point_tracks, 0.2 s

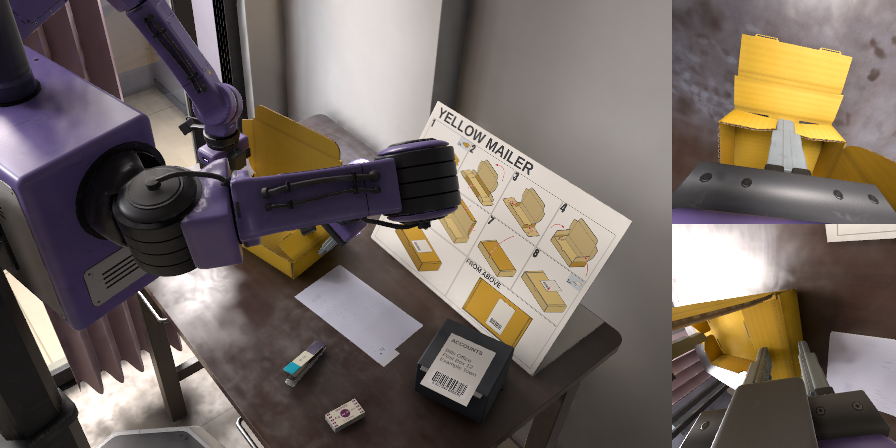R -35 27 1319, -39 42 82, 66 75 -7, 38. L -221 -69 1443, 1 74 67, 65 -51 57, 0. Base. Camera 957, 0 -74 -67
0: (341.8, 209.5, 1.220)
1: (306.7, 225.8, 1.321)
2: (326.8, 248.6, 1.316)
10: (222.2, 142.2, 1.363)
11: (232.3, 187.4, 1.449)
12: (225.3, 192.1, 1.437)
base: (0.000, 0.000, 0.000)

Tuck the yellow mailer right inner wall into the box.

0: (338.7, 209.6, 1.228)
1: (305.3, 227.8, 1.328)
2: (325.6, 250.0, 1.323)
10: (222.5, 144.6, 1.369)
11: (233.2, 188.8, 1.456)
12: (224.5, 194.7, 1.442)
